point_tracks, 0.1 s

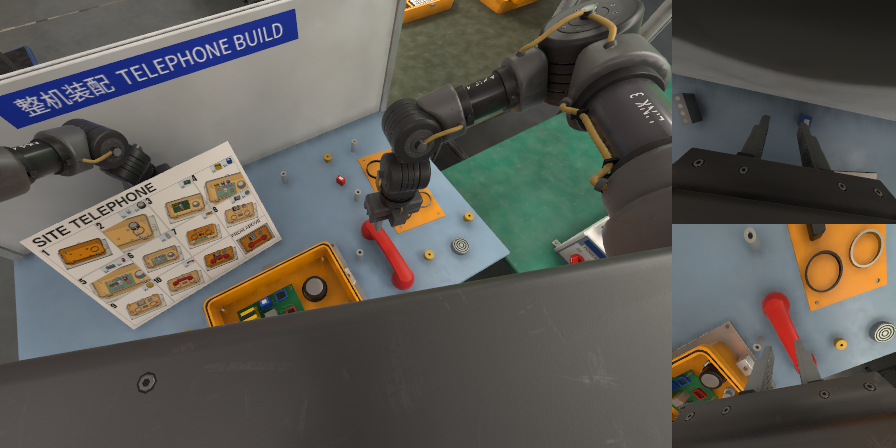R 119 0 700, -1 45 90, 97 -23 12, 30. L -476 -85 825, -13 21 97, 88 -42 21, 39. Base. Camera 1558, 0 -45 -90
0: (393.8, 196.6, 0.593)
1: (374.6, 225.1, 0.697)
2: (394.1, 220.5, 0.703)
10: (146.0, 177.6, 0.708)
11: (177.6, 188.9, 0.831)
12: (156.9, 197.1, 0.819)
base: (0.000, 0.000, 0.000)

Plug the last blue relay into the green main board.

0: (393.8, 196.6, 0.593)
1: (374.7, 225.2, 0.697)
2: (394.2, 220.5, 0.703)
10: (157.0, 174.4, 0.717)
11: (186.8, 185.9, 0.839)
12: (166.4, 194.1, 0.827)
